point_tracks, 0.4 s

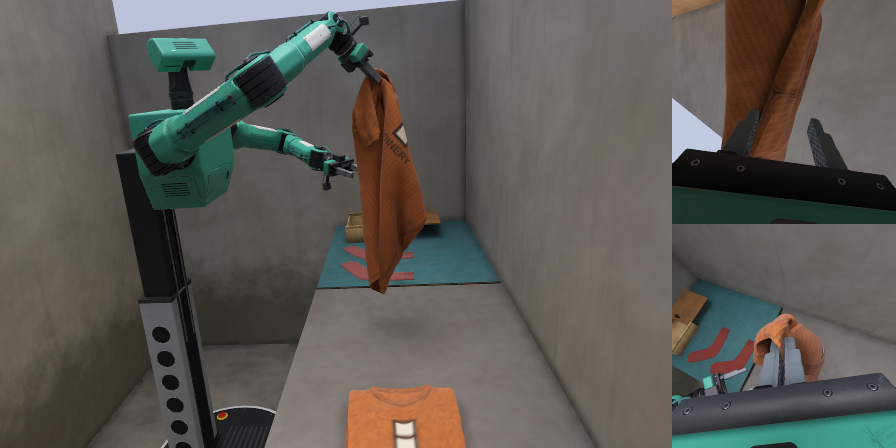R 122 -444 1476, 69 53 49, 44 23 -87, 3. L 75 -180 1708, 68 32 -66, 73 -26 63, 57. Base. Camera 840, -8 -96 -28
0: (348.4, 49.7, 1.417)
1: (373.1, 77.6, 1.486)
2: (377.1, 77.3, 1.465)
10: (333.3, 163.9, 1.787)
11: (364.0, 169.8, 1.732)
12: (348.5, 174.0, 1.684)
base: (0.000, 0.000, 0.000)

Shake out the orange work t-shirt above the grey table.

0: (349.0, 49.7, 1.420)
1: (374.8, 77.5, 1.484)
2: (377.9, 77.3, 1.466)
10: (333.6, 163.5, 1.779)
11: (364.8, 169.2, 1.727)
12: (349.7, 173.5, 1.676)
